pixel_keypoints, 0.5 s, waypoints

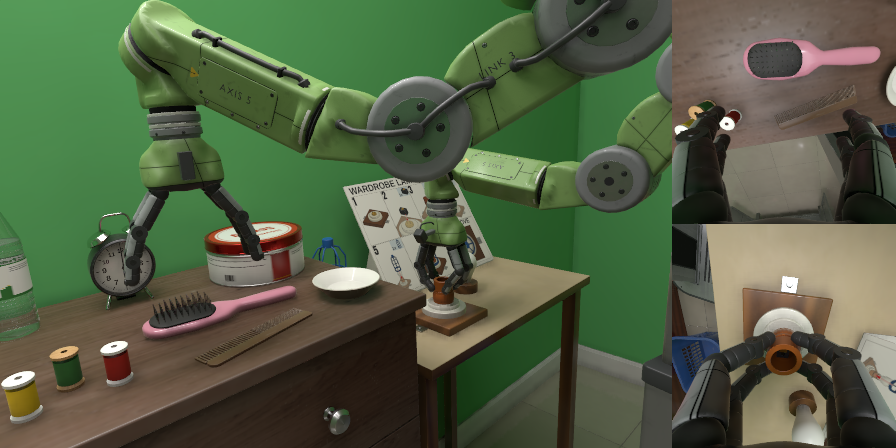R 224 126 950, 7 97 22, -73 -10 67, 16, tips 19 -16 145, 18 16 146, -18 17 146, -18 -17 146. L -177 44 568, 7 97 21, 89 -16 42, 126, tips 18 74 147, 18 -74 147, -18 -74 147, -18 74 147. Base. Camera 419, -7 -97 -22

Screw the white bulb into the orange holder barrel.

R605504501619591493595583508t499490501i500511501m500509501r500491501 L346406499416533499298567499 B500500500
